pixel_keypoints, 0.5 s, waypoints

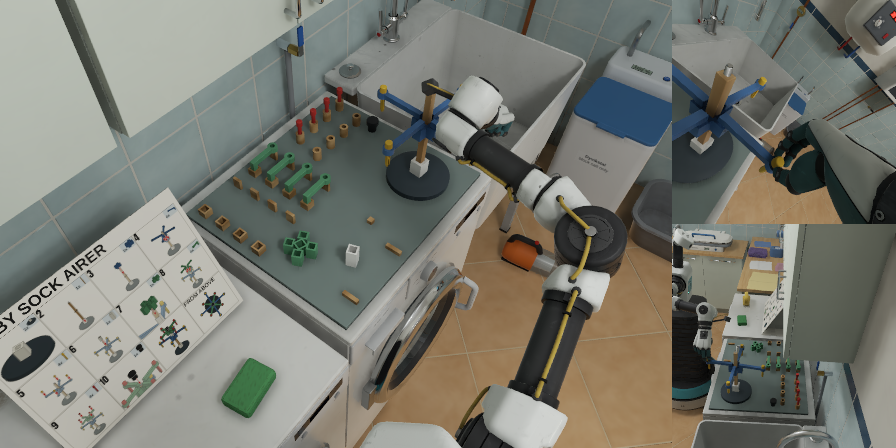R 301 -174 1185, 4 60 80, 58 -67 47, 8, tips 15 35 124, 24 61 126, 6 54 125, -10 43 56, -22 42 51. Base. Camera 1901, 0 -62 -79

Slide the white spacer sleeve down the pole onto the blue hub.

R639299476623379473637352486t500483500i499515499m500521500r500498506l500498504 B500500500
